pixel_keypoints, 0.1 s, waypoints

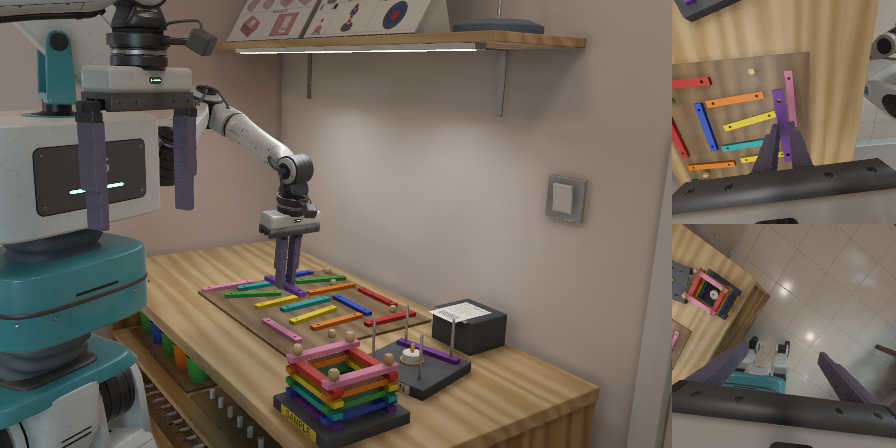R -230 -18 781, -3 97 23, -49 18 -85, 128. L -114 128 1449, -11 94 32, -79 11 -60, 17. Base. Camera 572, 3 -97 -23

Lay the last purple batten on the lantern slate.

R305326499351463499259493499 L481500468471579472479577465 B500500500
